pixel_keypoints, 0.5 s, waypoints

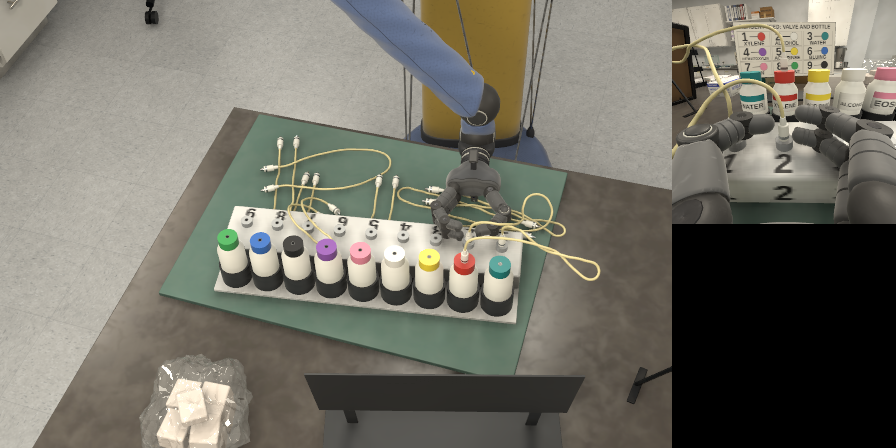R 263 20 1845, -15 80 -59, -97 -2 23, 22, tips 0 -23 159, 15 22 160, -15 21 160. Base. Camera 1548, -8 -64 -77

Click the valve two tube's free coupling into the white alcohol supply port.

R635393516639460517621459516t500499500i500500500m500500500 B500500500
